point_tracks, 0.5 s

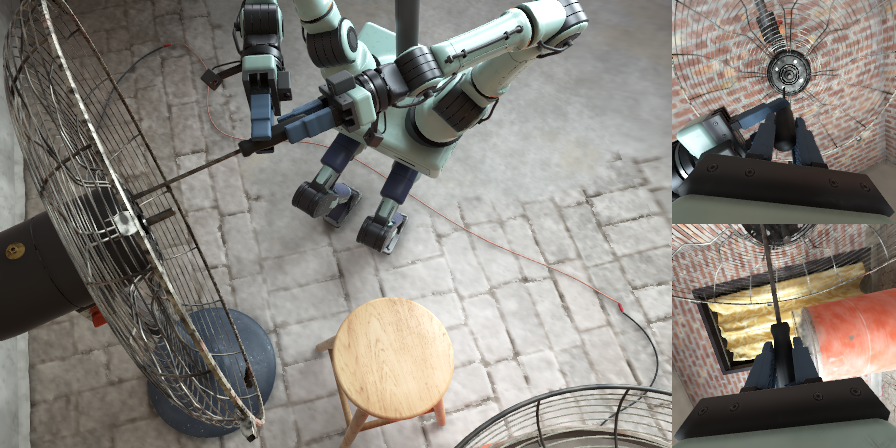R -110 -128 834, 6 91 -41, 2 41 91, 26. L -69 -146 841, -89 43 -17, 39 49 -78, 26. Camera 1775, 1 -42 -91
0: (261.4, 74.4, 0.883)
1: (259.8, 129.5, 0.813)
2: (264.0, 146.3, 0.855)
10: (359.0, 96.6, 0.861)
11: (294.7, 132.8, 0.822)
12: (284.9, 122.1, 0.859)

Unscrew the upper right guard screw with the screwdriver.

0: (260.3, 73.7, 0.883)
1: (257.5, 124.3, 0.803)
2: (263.9, 149.4, 0.866)
10: (358.1, 97.8, 0.861)
11: (290.7, 130.5, 0.833)
12: (286.4, 125.7, 0.848)
